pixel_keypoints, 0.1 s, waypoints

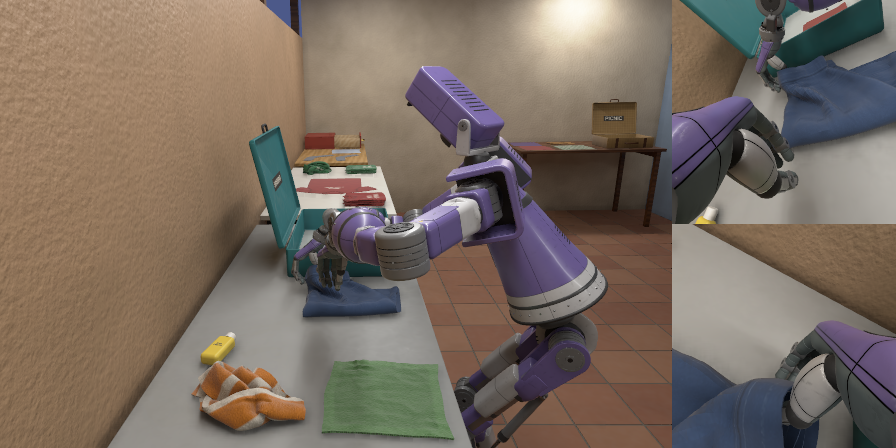R -96 188 1642, 10 99 11, -99 10 6, 26, tips 15 26 124, 21 67 125, 4 67 125, -13 68 122. L -1 163 1320, 2 96 28, 39 25 -89, 12, tips 15 -33 124, 21 -60 125, 4 -60 125, -13 -61 122. Base. Camera 683, -2 -96 -28

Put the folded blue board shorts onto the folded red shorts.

R466527500479578500462580501t500499500i500501500m500502500r500500500 L498525500502592497496584503t500500500i500499500m500501499r500500500 B500499500
